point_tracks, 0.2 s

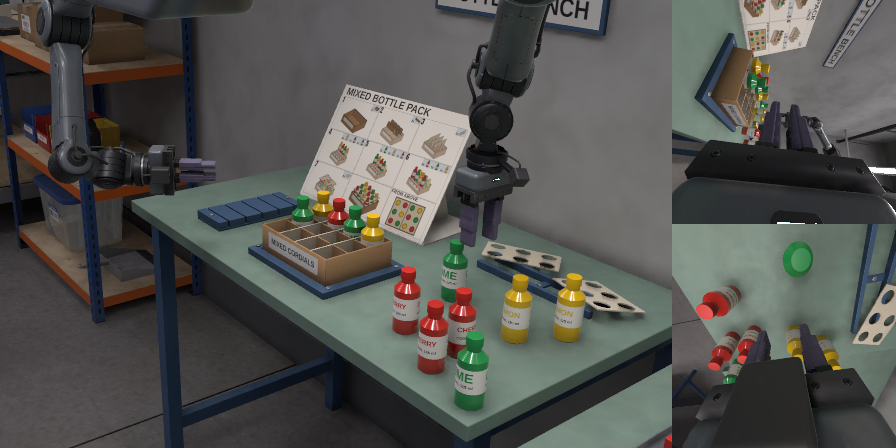R 247 19 1426, -3 93 37, 79 -20 58, 44. L -261 -110 1710, 100 1 5, 3 -93 -37, 14. Base. Camera 704, 3 -93 -37
0: (484.5, 167.6, 1.381)
1: (465.1, 237.8, 1.407)
2: (490.6, 230.0, 1.444)
10: (150.8, 168.9, 1.704)
11: (209.0, 162.0, 1.704)
12: (209.4, 177.5, 1.716)
base: (0.000, 0.000, 0.000)

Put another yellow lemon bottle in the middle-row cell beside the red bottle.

0: (509.0, 176.6, 1.353)
1: (488.8, 248.1, 1.378)
2: (514.3, 239.8, 1.415)
10: (151.0, 168.9, 1.704)
11: (209.2, 162.0, 1.704)
12: (209.6, 177.5, 1.716)
